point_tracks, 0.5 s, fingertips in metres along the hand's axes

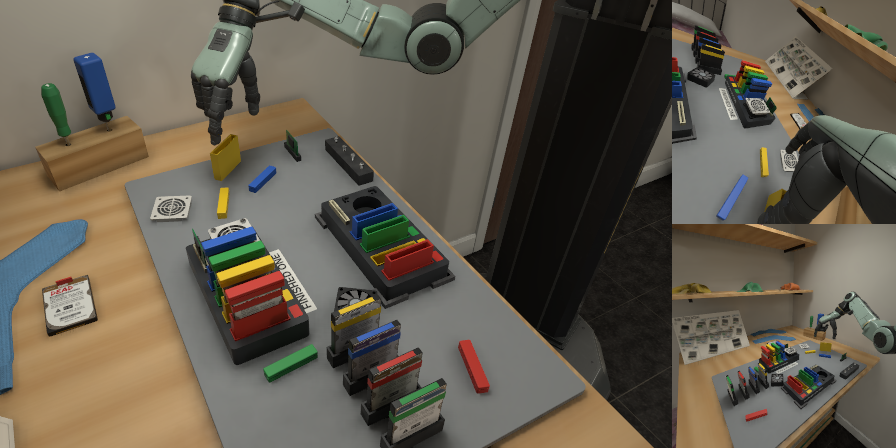R -184 -188 988, 2 77 64, -47 57 -67, 67, tips 19 -3 149, 19 114 150, 8 52 89, -13 49 80. Base. Camera 649, 0 -76 -65
0: (224.2, 56.4, 0.911)
1: (247.5, 109.6, 1.018)
2: (219.3, 130.8, 0.959)
3 thumb: (0.019, -0.003, 0.149)
4 index: (0.019, 0.114, 0.150)
5 middle: (0.008, 0.052, 0.089)
6 ring: (-0.013, 0.049, 0.080)
base: (0.000, 0.000, 0.000)

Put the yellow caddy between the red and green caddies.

0: (212.2, 71.2, 0.970)
1: (232.6, 119.3, 1.078)
2: (208.7, 140.8, 1.017)
3 thumb: (0.019, -0.002, 0.149)
